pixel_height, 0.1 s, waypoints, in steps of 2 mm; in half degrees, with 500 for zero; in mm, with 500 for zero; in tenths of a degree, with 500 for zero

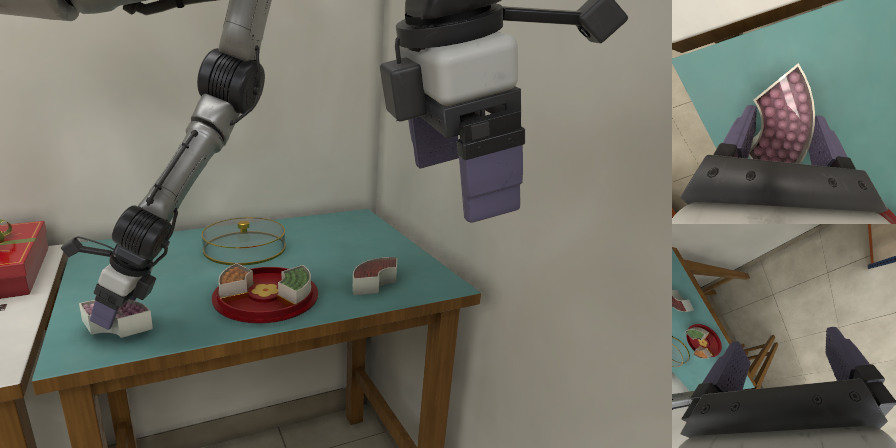R 99 97 377, 21 96 16, 19 12 -97, 94. L -403 469 793, -44 90 6, 13 0 99, 63. Base. Camera 1317, 0 35 94, 100 -1 0

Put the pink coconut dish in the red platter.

R459171609 L120291439500501499495 B500500500
